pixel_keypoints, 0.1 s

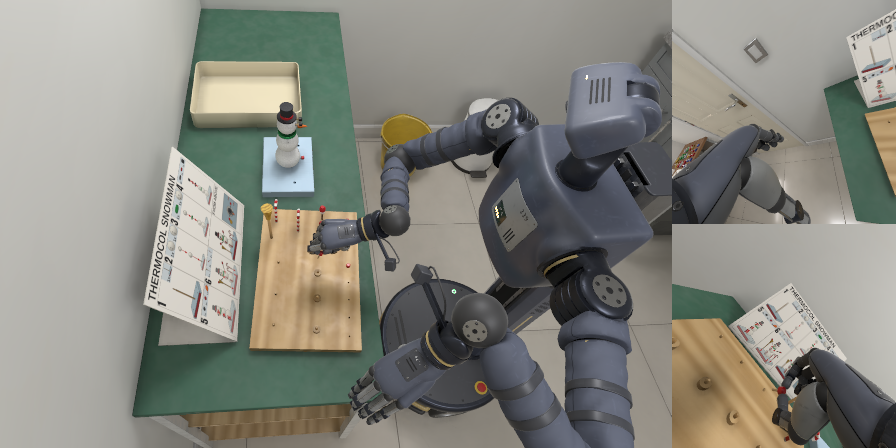R -46 73 1102, -51 37 78, -84 -5 -53, 2, tips 17 33 107, 19 56 108, 6 44 67, -10 41 60, -22 41 54. L 83 263 721, -7 54 84, 87 -37 31, 96, tips 15 12 123, 21 -106 124, 4 -106 125, -13 -107 122, -28 -104 102. Base. Camera 1090, 7 -54 -84

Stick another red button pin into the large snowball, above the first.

R504497516481526508477524512t500501499i501497499m500500500r500500499l500500500 L562702500
